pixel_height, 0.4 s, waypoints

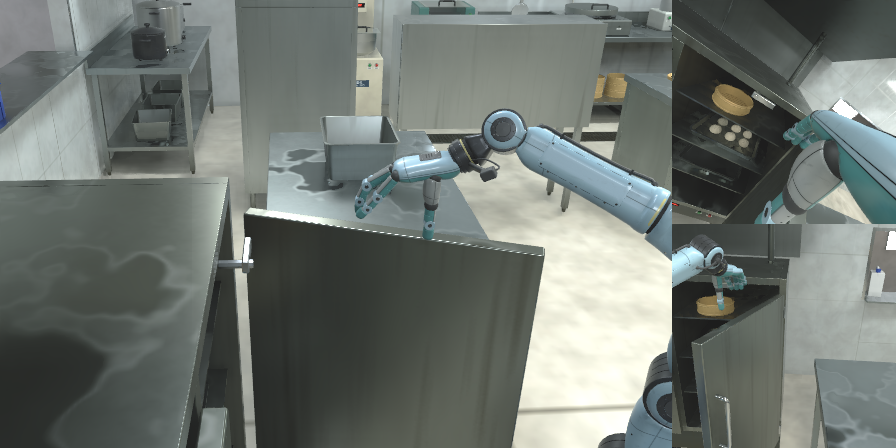R 119 564 1149, -32 95 1, -94 -32 5, 114, tips 18 -13 147, 25 122 149, 4 125 149, -15 125 145, -34 123 122. Camera 965, 1 45 90, 100 -1 0

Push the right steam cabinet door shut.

R425195398500504495500t500500500i500502500m500500500r500500500l500500500
